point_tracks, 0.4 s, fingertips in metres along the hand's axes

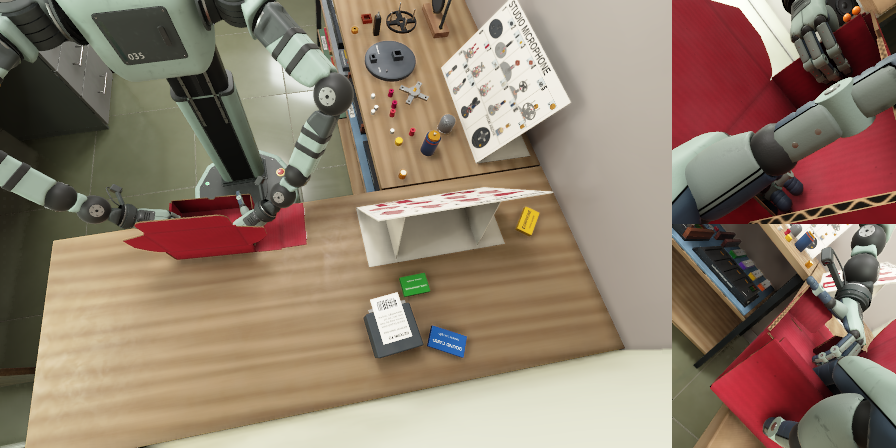R -481 4 980, 10 35 93, 99 -11 -6, 4, tips 13 42 102, 18 58 105, 4 59 104, -10 60 102. L -289 24 995, -41 37 83, 68 -49 55, 45, tips 99 6 37, 18 -52 105, 3 -50 104, -11 -53 102. Base. Camera 1754, 2 -36 -93
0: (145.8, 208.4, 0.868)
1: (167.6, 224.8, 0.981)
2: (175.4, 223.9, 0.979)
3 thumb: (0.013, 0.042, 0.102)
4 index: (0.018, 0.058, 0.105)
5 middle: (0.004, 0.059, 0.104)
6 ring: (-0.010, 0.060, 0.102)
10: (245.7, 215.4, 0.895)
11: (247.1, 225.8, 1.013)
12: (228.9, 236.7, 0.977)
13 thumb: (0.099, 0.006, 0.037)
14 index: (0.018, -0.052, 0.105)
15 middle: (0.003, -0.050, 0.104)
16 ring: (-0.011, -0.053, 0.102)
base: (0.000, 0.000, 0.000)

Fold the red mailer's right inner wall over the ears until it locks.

0: (152.2, 207.7, 0.868)
1: (171.2, 224.4, 0.980)
2: (177.9, 223.9, 0.980)
3 thumb: (0.016, 0.063, 0.091)
4 index: (0.017, 0.045, 0.101)
5 middle: (0.004, 0.056, 0.103)
6 ring: (-0.010, 0.056, 0.101)
10: (245.2, 211.9, 0.882)
11: (246.9, 223.0, 1.000)
12: (228.0, 234.1, 0.963)
13 thumb: (0.098, 0.006, 0.043)
14 index: (0.017, -0.052, 0.105)
15 middle: (0.004, -0.056, 0.107)
